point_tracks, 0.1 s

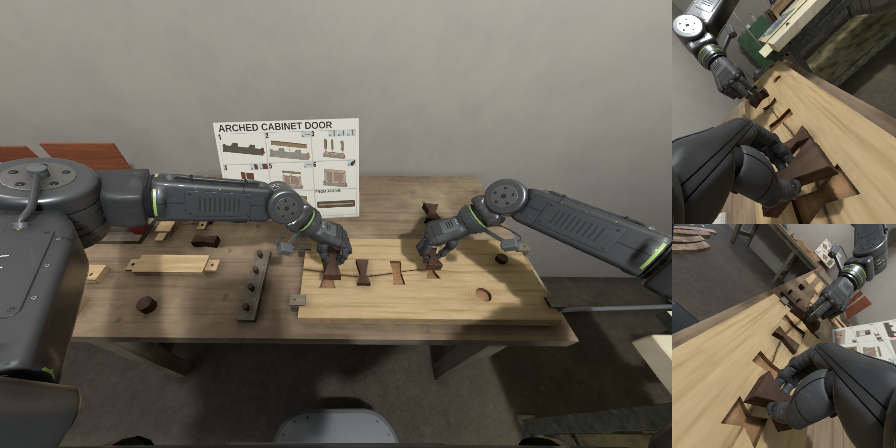R 232 77 586, 0 66 75, -100 0 0, 13, tips 13 26 104, 20 52 105, 6 52 106, -9 35 48, -18 35 44. L -5 84 580, 0 67 74, -100 2 -1, 15, tips 12 -25 104, 20 -51 105, 5 -52 105, -9 -35 47, -18 -35 43. Base. Head 0 48. Camera 586, 0 -67 -74
0: (448.4, 221.9, 0.496)
1: (437.8, 254.9, 0.586)
2: (424.1, 254.9, 0.586)
3: (0.013, 0.026, 0.104)
4: (0.020, 0.052, 0.105)
5: (0.006, 0.052, 0.106)
6: (-0.009, 0.035, 0.048)
7: (-0.018, 0.035, 0.044)
10: (332.4, 224.8, 0.491)
11: (325.8, 258.2, 0.580)
12: (340.2, 258.0, 0.580)
13: (0.012, -0.025, 0.104)
14: (0.020, -0.051, 0.105)
15: (0.005, -0.052, 0.105)
16: (-0.009, -0.035, 0.047)
17: (-0.018, -0.035, 0.043)
base: (0.000, 0.000, 0.000)
head: (0.000, 0.836)

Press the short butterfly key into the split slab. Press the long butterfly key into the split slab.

0: (450.6, 227.4, 0.507)
1: (437.1, 258.5, 0.598)
2: (428.8, 258.5, 0.598)
3: (0.014, 0.035, 0.102)
4: (0.019, 0.048, 0.104)
5: (0.005, 0.047, 0.104)
6: (-0.008, 0.035, 0.048)
7: (-0.018, 0.035, 0.043)
10: (327.7, 229.6, 0.503)
11: (325.1, 261.8, 0.592)
12: (333.3, 261.6, 0.592)
13: (0.013, -0.032, 0.102)
14: (0.019, -0.045, 0.104)
15: (0.005, -0.049, 0.104)
16: (-0.009, -0.036, 0.047)
head: (-0.001, 0.833)
